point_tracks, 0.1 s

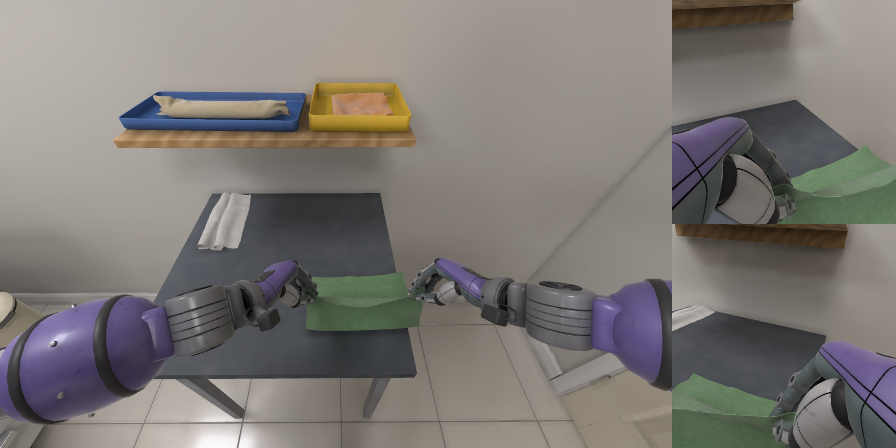R 163 140 513, -50 57 65, -9 -78 62, 0, tips 15 45 122, 22 56 125, 5 54 124, -12 51 122. L -50 144 509, 50 57 65, -8 78 -62, 0, tips 15 -46 122, 20 -56 125, 4 -53 124, -12 -51 122. Base. Head 0 45. Camera 561, 0 -71 -70
0: (467.7, 265.3, 0.435)
1: (418.8, 298.6, 0.506)
2: (415.8, 289.0, 0.519)
3: (0.015, 0.045, 0.122)
4: (0.022, 0.056, 0.125)
5: (0.005, 0.054, 0.124)
6: (-0.012, 0.051, 0.122)
10: (268.6, 268.4, 0.431)
11: (308.7, 300.9, 0.503)
12: (310.1, 291.2, 0.516)
13: (0.015, -0.046, 0.122)
14: (0.020, -0.056, 0.125)
15: (0.004, -0.053, 0.124)
16: (-0.012, -0.051, 0.122)
base: (0.000, 0.000, 0.000)
head: (-0.001, 0.780)

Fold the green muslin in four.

0: (461.7, 254.8, 0.456)
1: (416.5, 292.3, 0.519)
2: (413.7, 283.5, 0.533)
3: (0.017, 0.059, 0.115)
4: (0.020, 0.044, 0.120)
5: (0.005, 0.050, 0.122)
10: (271.6, 257.2, 0.451)
11: (309.4, 294.3, 0.516)
12: (310.7, 285.4, 0.530)
13: (0.018, -0.060, 0.116)
14: (0.020, -0.044, 0.120)
15: (0.004, -0.050, 0.122)
